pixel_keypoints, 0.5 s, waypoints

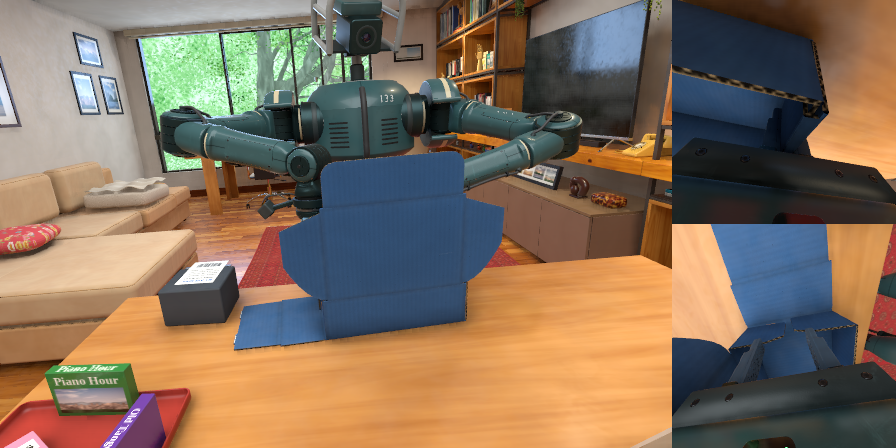R -29 97 699, 8 96 27, -13 -26 96, 58. L 216 127 743, 12 98 -15, 99 -10 10, 9. Base. Camera 377, -7 -96 -29

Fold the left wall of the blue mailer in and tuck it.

R478483500486591496482564504 L599505500614594499603596500 B505486588
